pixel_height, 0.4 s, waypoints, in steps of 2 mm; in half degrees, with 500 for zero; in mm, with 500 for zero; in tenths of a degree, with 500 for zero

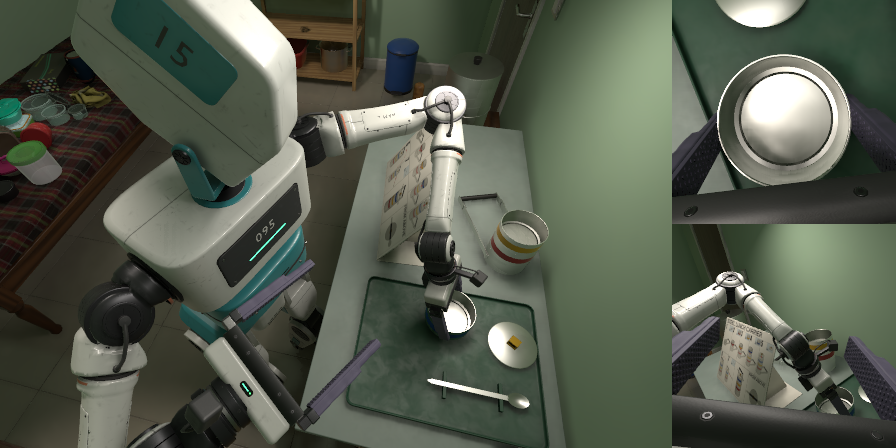R -11 458 205, 71 7 70, 64 35 -69, 128. L 267 855 364, 30 94 -16, -45 0 -89, 115. Base. Camera 1732, -2 79 61, 100 3 0

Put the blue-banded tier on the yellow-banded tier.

R336307637 L464293473500499500490 B500500500
